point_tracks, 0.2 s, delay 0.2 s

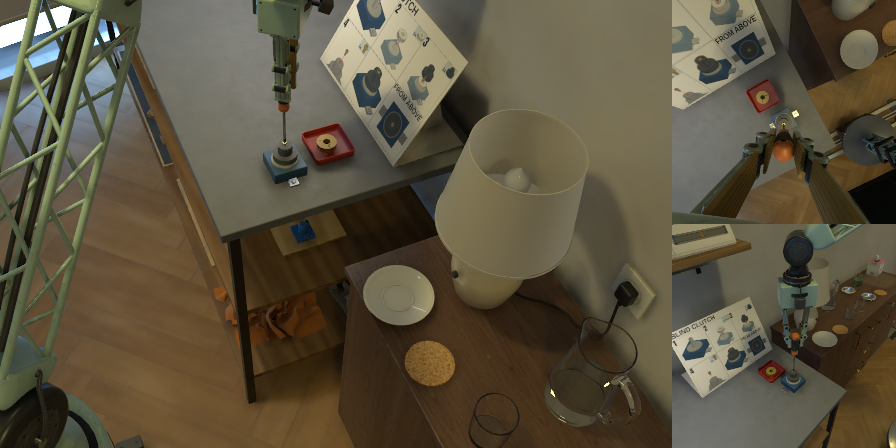R -103 -285 1517, -6 61 79, -22 76 -61, 32. Camera 1266, 4 -62 -78
0: (285.1, 35.9, 1.422)
1: (288.0, 75.4, 1.533)
2: (281.3, 91.8, 1.501)

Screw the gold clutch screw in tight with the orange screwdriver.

0: (283.4, 38.6, 1.424)
1: (287.3, 83.8, 1.523)
2: (279.5, 87.7, 1.515)
